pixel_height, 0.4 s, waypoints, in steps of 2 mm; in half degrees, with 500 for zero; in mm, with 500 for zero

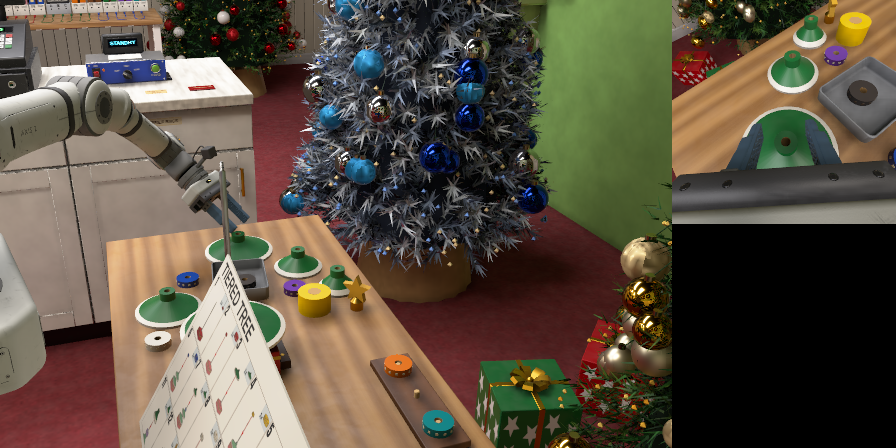R -219 633 1406, 71 65 -27, -36 0 -93, 48. Camera 1429, 0 41 91, 100 0 0

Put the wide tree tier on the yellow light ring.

R237233383501499500500
